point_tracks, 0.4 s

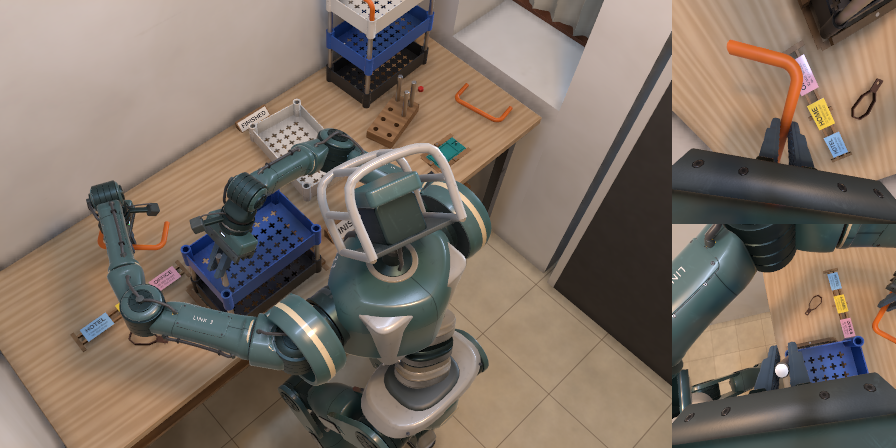R -249 93 1461, -38 74 56, -67 -63 39, 13. L -502 54 1709, 0 55 84, -1 84 -55, 13. Base. Camera 2317, 1 -55 -84
0: (232.7, 225.2, 1.394)
1: (220.6, 273.0, 1.454)
2: (211.0, 262.5, 1.467)
10: (116.4, 217.9, 1.608)
11: (128.2, 250.7, 1.700)
12: (130.5, 239.3, 1.718)
base: (0.000, 0.000, 0.000)

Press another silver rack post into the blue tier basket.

0: (233.2, 230.7, 1.409)
1: (219.3, 276.0, 1.471)
2: (213.4, 269.7, 1.478)
10: (116.5, 217.7, 1.608)
11: (128.7, 248.4, 1.704)
12: (130.2, 241.3, 1.714)
